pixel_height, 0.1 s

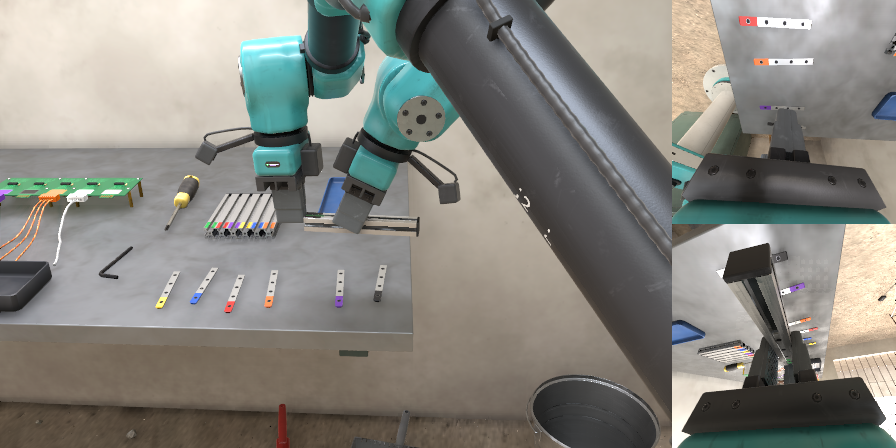R 8 343 756, -41 91 8, -20 0 -98, 20. L -73 343 773, 5 100 0, 20 -1 98, 0. Camera 463, -2 42 91, 100 4 0

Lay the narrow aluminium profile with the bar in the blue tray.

R349214121500500500480 L292212120500500499500
